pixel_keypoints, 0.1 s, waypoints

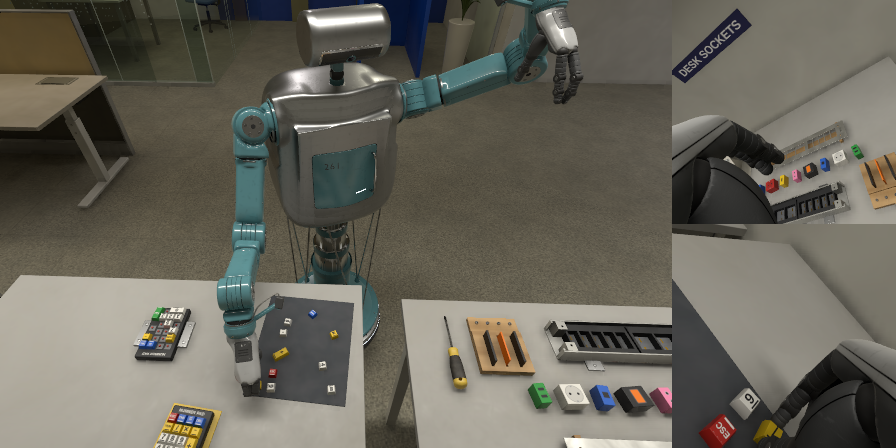R -178 355 792, -1 73 68, 14 67 -73, 2, tips 15 35 124, 16 60 125, 7 44 72. L 422 -286 737, -1 73 68, -35 -64 69, 96, tips 15 12 123, 21 -106 124, 4 -106 125. Base. Camera 819, 0 -73 -68

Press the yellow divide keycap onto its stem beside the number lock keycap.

R411696496420729493420739500t501510496i502490497m500500497 L726198501681280501722311501 B500500500
